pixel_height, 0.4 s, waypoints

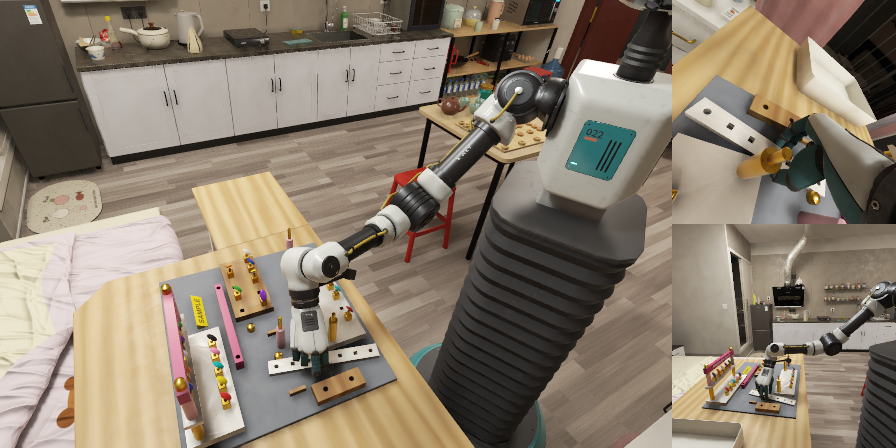R -9 776 497, 0 100 0, 22 0 -98, 29, tips 15 23 125, 24 68 126, 7 68 126, -10 40 66, -21 39 60. Base. Camera 801, 3 62 79, 100 -5 0

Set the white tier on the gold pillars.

R315357029500500500483t501516496i499492497m499493497r500500496l501500497 B500500500
